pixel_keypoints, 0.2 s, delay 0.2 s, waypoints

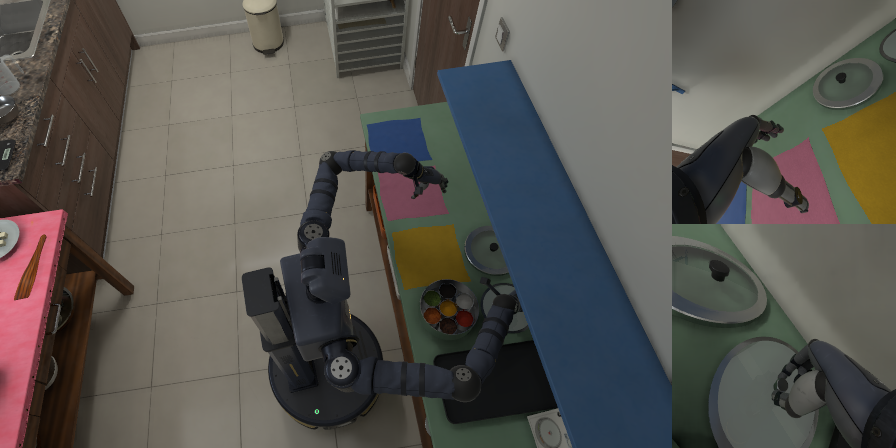R 617 289 1622, 6 50 86, 83 -50 23, 7, tips 14 28 124, 16 57 125, 6 43 67, -10 40 59, -21 40 54. L 347 -116 1696, 6 50 86, -97 23 -7, 96, tips 15 12 123, 21 -106 124, 4 -106 125, -13 -107 122, -28 -104 102. Base. Camera 2378, -6 -50 -86

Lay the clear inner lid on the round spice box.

R684596483671618485675613484t503523492i504479490m500500497r500500498l500501498 L595424500
